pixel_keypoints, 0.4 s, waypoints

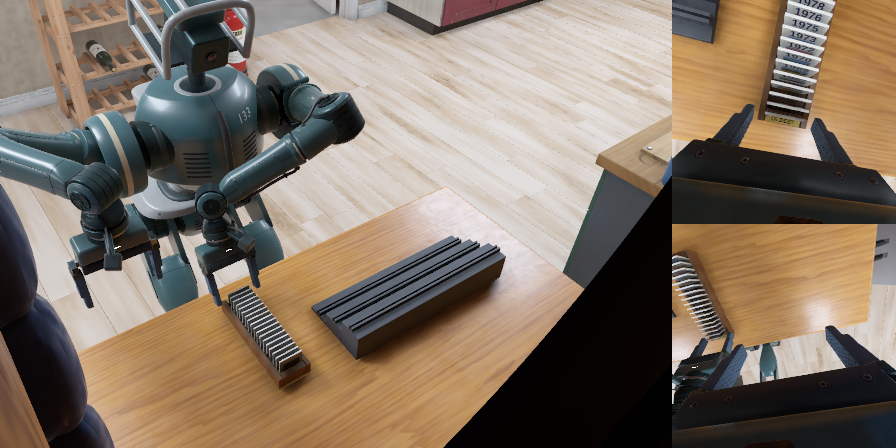R -362 104 1026, -3 75 66, -82 36 -45, 110. L -209 141 1273, 18 89 41, -81 37 -45, 80. Base. Camera 1772, 3 -75 -66

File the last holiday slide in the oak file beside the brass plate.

R273512500 L380480468 B500500500
